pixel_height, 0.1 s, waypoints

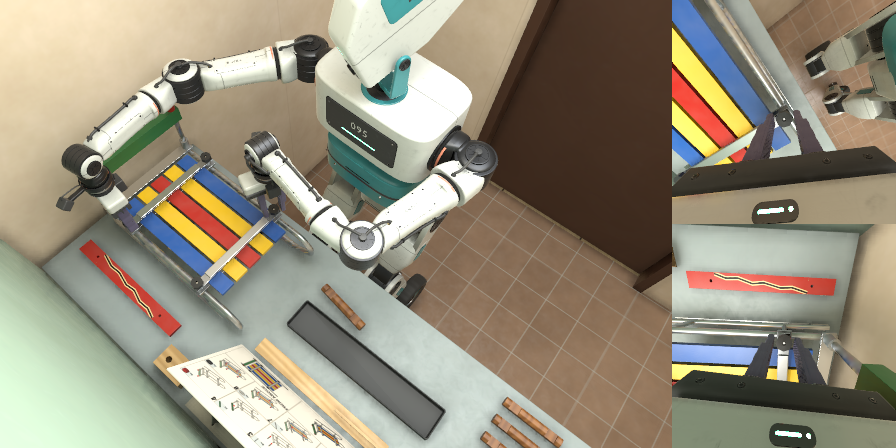R -519 1109 601, 1 100 0, -70 1 72, 36. L -147 1110 641, 0 100 0, 90 0 44, 36. Base. Camera 1255, 1 88 47, 100 -2 0

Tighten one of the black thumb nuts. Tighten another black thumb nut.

R126220145500421501500 L273207145500421499500
